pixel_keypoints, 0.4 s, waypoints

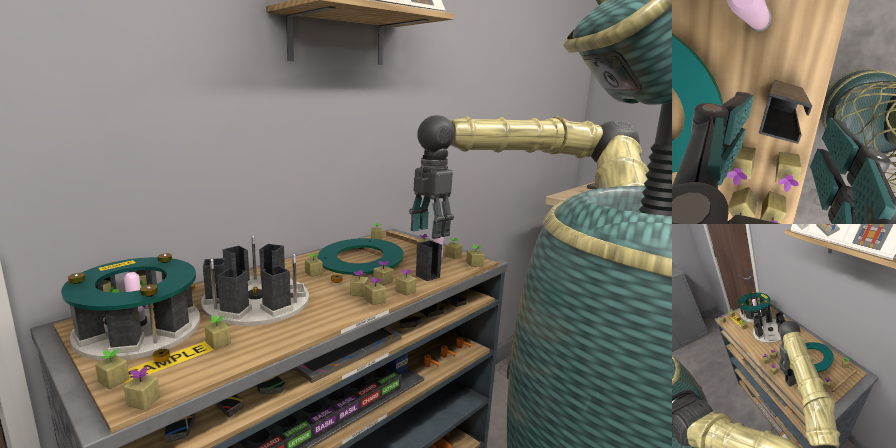R 236 9 1172, -1 96 27, 54 23 -81, 64. Base. Camera 1362, 0 -96 -28

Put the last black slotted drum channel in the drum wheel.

R594467513580529513603543514
